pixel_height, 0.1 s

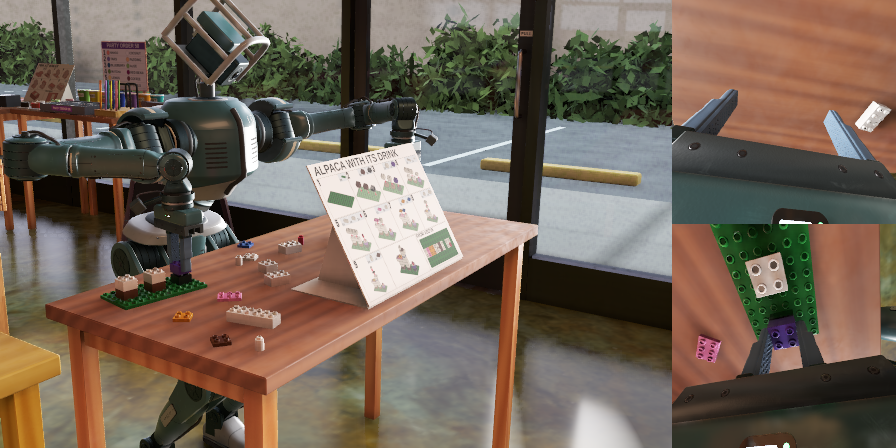R -322 455 1469, 0 100 0, -72 0 69, 30. L 183 387 1993, 0 100 0, -64 0 -77, 110. Base. Camera 503, 0 24 97, 100 -1 0

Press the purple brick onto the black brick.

R179264044500500500470 B500500500
